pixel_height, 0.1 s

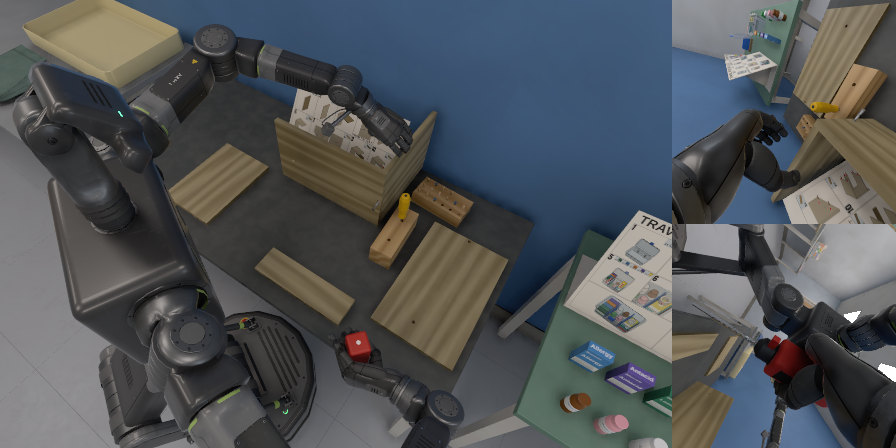R 33 789 257, -25 13 96, -97 0 -26, 3, tips 16 34 121, 23 57 123, 5 46 121, -12 51 120, -28 89 109. L 146 735 766, 29 86 42, -73 -9 68, 56, tips 14 -11 124, 21 -82 126, 4 -82 125, -13 -83 122, -27 -85 109. Base. Camera 1050, 0 83 56, 100 0 0

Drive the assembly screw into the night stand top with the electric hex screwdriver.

R350332259502497494497t501538481i497479491m500496498r501494498l501498500 L389143314500500500501t500499500i500500500m500500500r500500500l500500500 B500500500
